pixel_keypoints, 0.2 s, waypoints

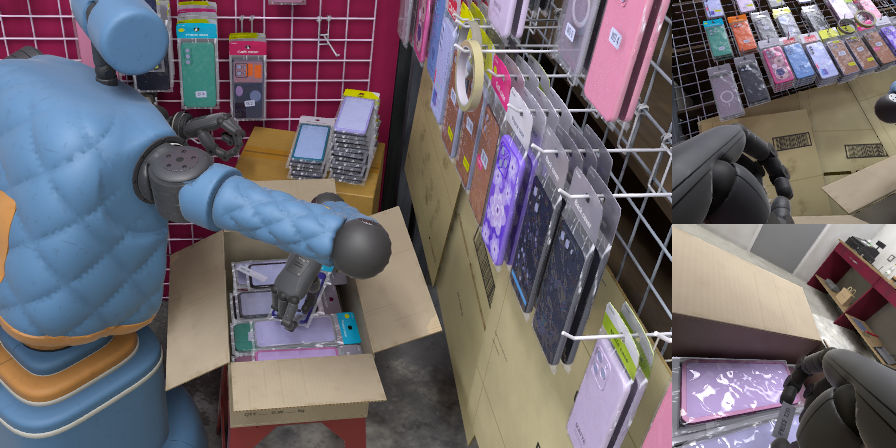R -75 185 1547, -7 81 59, -58 45 -68, 18, tips 17 23 107, 26 70 109, 6 44 75, -13 40 66. L -217 -158 1784, 70 71 7, -67 61 41, 0, tips 17 -39 107, 24 -50 109, 6 -44 71, -13 -40 63. Camera 1684, 6 -80 -60

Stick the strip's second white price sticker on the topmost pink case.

R464579492470643493454659492t500500500i500501500m500500499r500500500 L365335500t500499500i500502499m500500500r500500500
